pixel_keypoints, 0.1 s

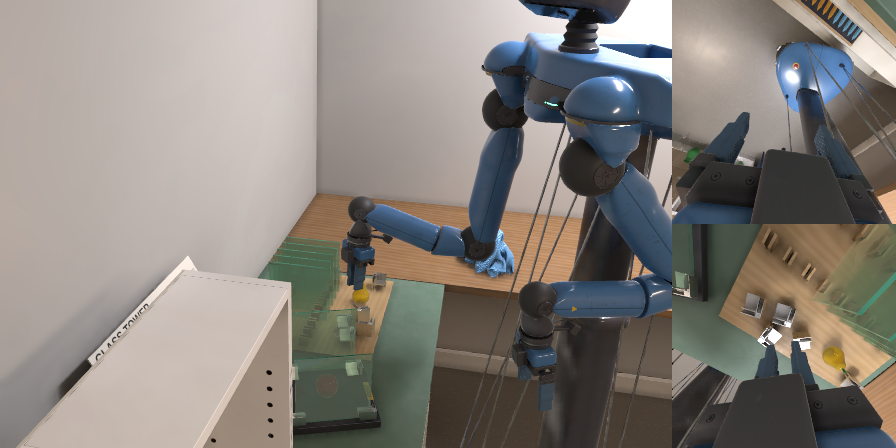R 55 168 1864, -7 92 38, -55 -35 76, 22. L 426 354 1411, 10 90 42, -14 -40 91, 94. Base. Camera 1060, 2 -92 -40

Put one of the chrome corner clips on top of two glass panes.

R528539523529599523521590524 L697675500 B500500500
